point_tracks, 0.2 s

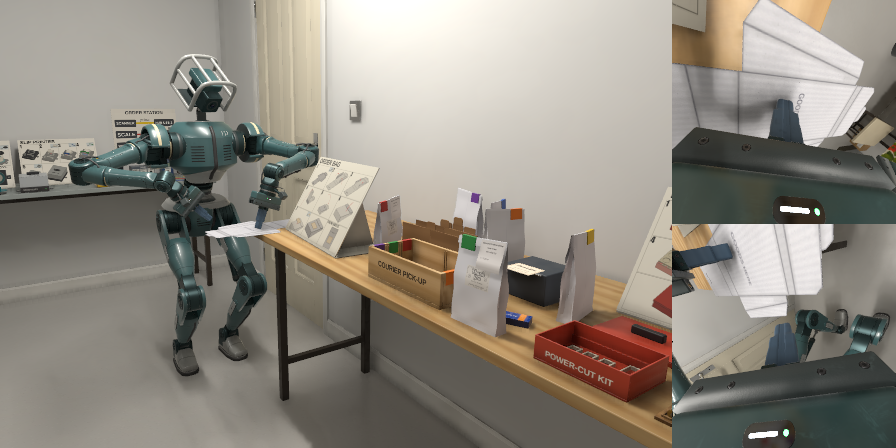R -481 -26 1859, 58 59 56, -57 79 -24, 0. L -291 6 1859, -28 96 2, -77 -21 -60, 0. Base. Camera 435, 0 -97 -22
0: (182.7, 196.3, 1.792)
1: (208.5, 214.1, 1.862)
2: (205.2, 218.3, 1.857)
10: (266.3, 193.7, 1.857)
11: (255.2, 223.9, 1.853)
12: (259.8, 225.1, 1.865)
base: (0.000, 0.000, 0.000)

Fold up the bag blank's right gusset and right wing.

0: (183.8, 197.9, 1.795)
1: (209.5, 215.6, 1.864)
2: (206.2, 219.7, 1.859)
10: (268.1, 195.3, 1.863)
11: (257.1, 225.5, 1.859)
12: (261.7, 226.6, 1.871)
